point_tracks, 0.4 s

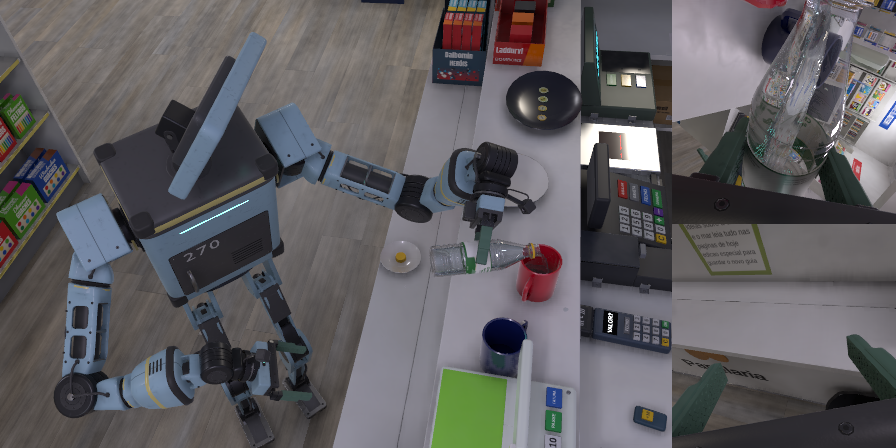R -77 344 1462, 89 20 41, 14 74 -66, 110. L 285 73 1255, -20 96 -18, -6 -20 -98, 56. Camera 1469, -10 -66 -75
0: (253.2, 366.1, 1.412)
1: (299.1, 347.1, 1.505)
2: (305.1, 397.3, 1.419)
10: (487.4, 201.8, 1.277)
11: (481.2, 256.7, 1.217)
12: (474.9, 262.1, 1.292)

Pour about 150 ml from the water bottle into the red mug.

0: (253.3, 366.1, 1.412)
1: (299.1, 347.1, 1.505)
2: (305.1, 397.2, 1.419)
10: (487.8, 201.3, 1.276)
11: (481.3, 256.2, 1.218)
12: (474.8, 261.4, 1.288)
